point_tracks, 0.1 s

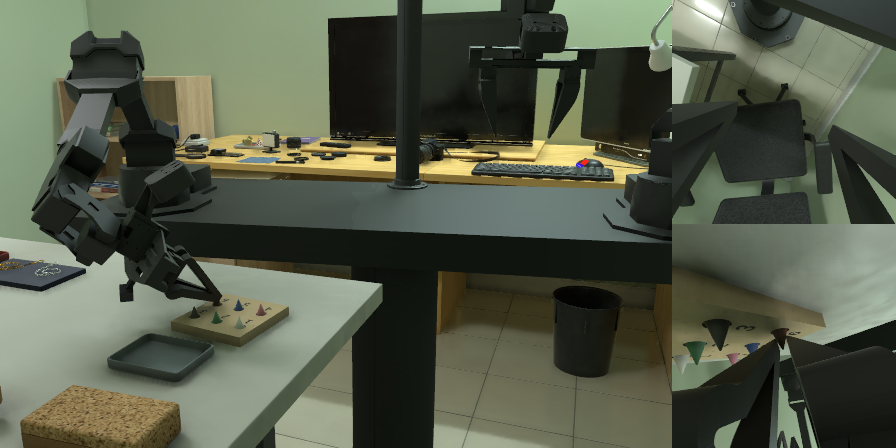R -152 84 761, 72 50 49, -44 -21 87, 7. L 244 -124 801, 0 95 31, 99 5 -16, 66. Camera 300, -2 -97 -25
0: (126.2, 244.0, 0.702)
1: (214.9, 293.8, 0.749)
2: (209.1, 287.2, 0.772)
10: (531.4, 31.3, 0.764)
11: (556.4, 128.7, 0.794)
12: (488.2, 126.6, 0.808)

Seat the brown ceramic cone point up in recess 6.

0: (126.0, 244.3, 0.702)
1: (214.7, 294.7, 0.748)
2: (208.4, 287.5, 0.774)
10: (531.3, 31.4, 0.764)
11: (556.3, 128.8, 0.795)
12: (488.1, 126.8, 0.808)
